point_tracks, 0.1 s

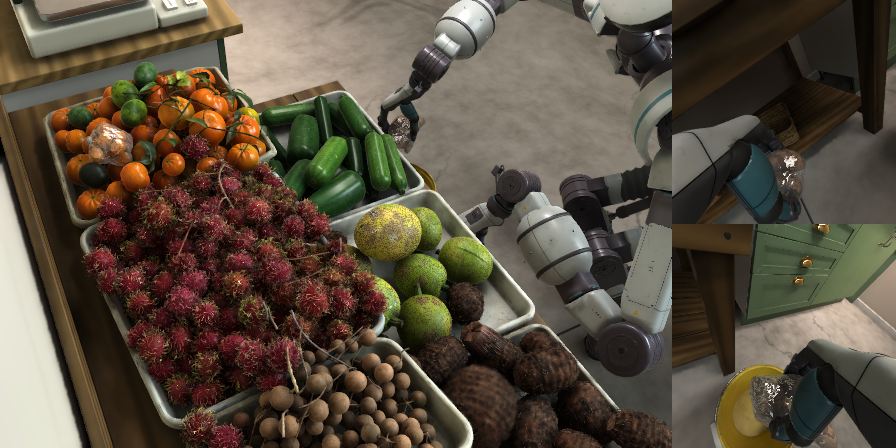R 196 -268 2229, 18 82 54, -83 -17 53, 56, tips 21 23 153, 30 98 154, 6 102 154. L 323 72 1937, 1 67 74, 94 -25 21, 63, tips 21 -17 153, 30 -98 154, 6 -101 154. Camera 1907, 0 -70 -72
0: (395.3, 96.5, 2.165)
1: (412.0, 134.7, 2.209)
2: (389.6, 132.0, 2.250)
3: (0.021, 0.023, 0.153)
4: (0.030, 0.098, 0.154)
5: (0.006, 0.102, 0.154)
10: (465.2, 219.6, 1.848)
11: (474.0, 246.6, 1.946)
12: (445.1, 254.9, 1.928)
13: (0.021, -0.017, 0.153)
14: (0.030, -0.098, 0.154)
15: (0.006, -0.101, 0.154)

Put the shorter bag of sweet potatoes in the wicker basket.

0: (394.5, 102.2, 2.179)
1: (408.9, 139.6, 2.227)
2: (391.1, 137.4, 2.260)
3: (0.023, 0.043, 0.149)
4: (0.030, 0.081, 0.152)
5: (0.006, 0.097, 0.152)
10: (464.3, 225.5, 1.863)
11: (470.4, 252.8, 1.959)
12: (446.8, 259.5, 1.945)
13: (0.022, -0.040, 0.149)
14: (0.030, -0.084, 0.153)
15: (0.006, -0.094, 0.153)
